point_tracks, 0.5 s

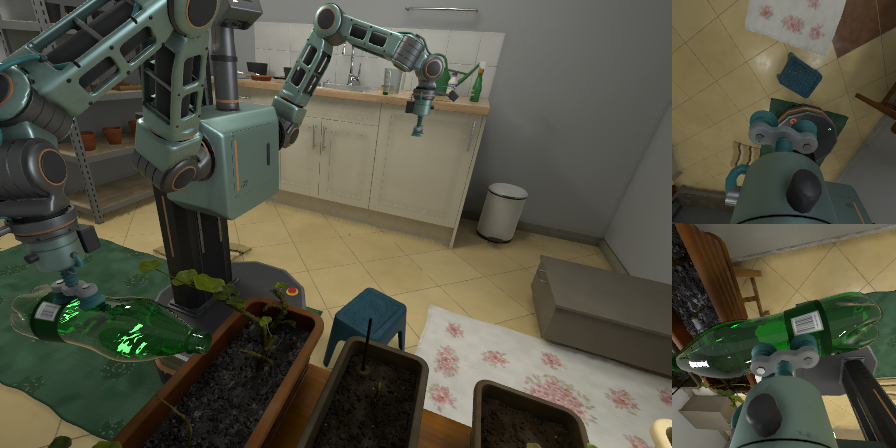R -367 107 472, 4 91 42, -96 -8 26, 0. L 258 -285 1048, -7 89 45, -37 39 -84, 40. Camera 1088, 7 -89 -45
0: (44.0, 221.6, 0.421)
1: (83.6, 298.8, 0.469)
2: (73.0, 296.8, 0.474)
10: (423.5, 92.9, 0.995)
11: (414.7, 134.9, 1.023)
12: (417.9, 131.7, 1.074)

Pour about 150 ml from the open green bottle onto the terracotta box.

0: (106.7, 221.9, 0.401)
1: (140.1, 303.4, 0.447)
2: (128.9, 300.8, 0.453)
10: (423.5, 93.1, 0.995)
11: (414.7, 135.0, 1.024)
12: (417.9, 131.9, 1.074)
